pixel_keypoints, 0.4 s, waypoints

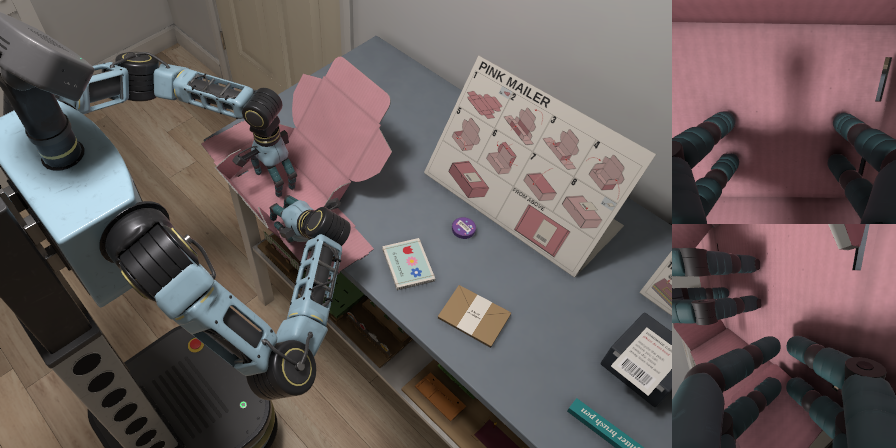R -119 -15 1463, -47 -11 88, 42 85 33, 4, tips 18 -10 131, 19 10 131, -19 10 131, -19 -10 131. L -147 -111 1550, 4 60 80, -60 -62 50, 72, tips 18 44 131, 19 -44 131, -19 -45 131, -19 44 131. Base. Camera 1981, -4 -60 -80

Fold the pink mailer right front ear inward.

R482469474455454475462471476t500500500i500500500m500501500r500500500 L432382506427416506450452504t500500500i500497500m500501500r500500501 B500500500
